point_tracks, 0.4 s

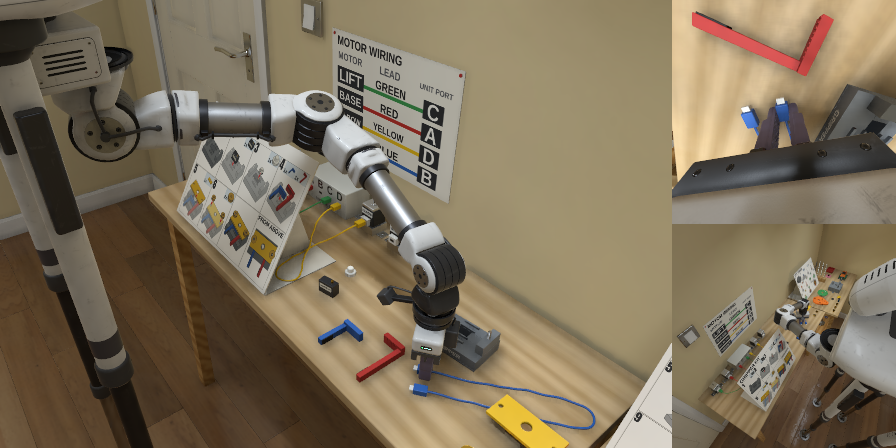R 160 255 978, 0 83 56, 29 -53 79, 15. Base. Camera 766, 0 -83 -55
0: (431.5, 317.3, 0.911)
1: (423.6, 374.7, 0.964)
2: (426.7, 360.1, 0.991)
base: (0.000, 0.000, 0.000)

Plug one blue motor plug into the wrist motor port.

0: (439.6, 288.3, 0.887)
1: (430.8, 345.3, 0.947)
2: (434.1, 337.5, 0.962)
